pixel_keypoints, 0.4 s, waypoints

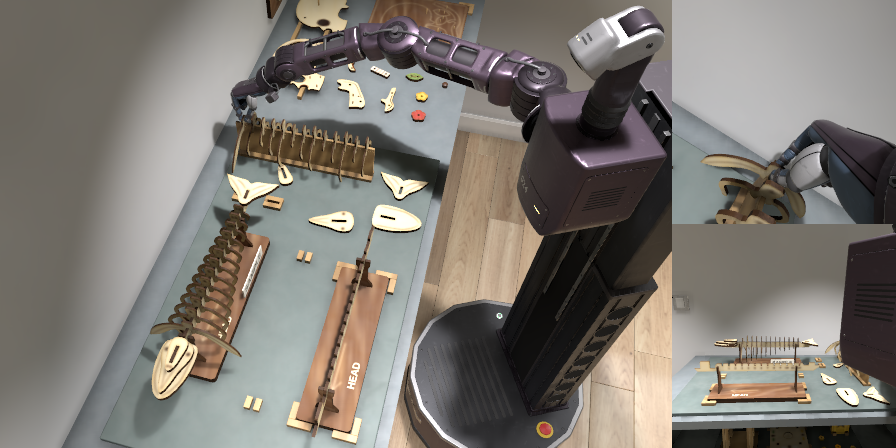R -226 -262 1598, -14 68 72, -95 -30 10, 0, tips 13 31 105, 14 45 106, 5 37 62, -8 33 56, -18 33 50. Base. Camera 1289, 0 -58 -81

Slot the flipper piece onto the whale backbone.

R408272495412337495401332496t501511496i502487495m500500497r500500497l501501498 B500500500
